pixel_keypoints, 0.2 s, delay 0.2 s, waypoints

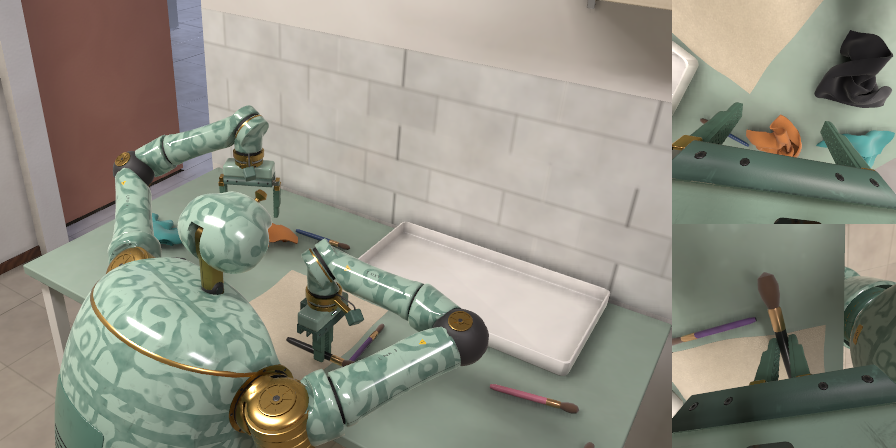R -27 255 1369, -3 87 49, -55 40 -74, 14. L -200 -34 1613, -3 87 49, -99 -7 7, 110. Base. Camera 972, 2 -87 -50

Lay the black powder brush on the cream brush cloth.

R458588539461654536454665539 L417401522392469516446468528 B500501500
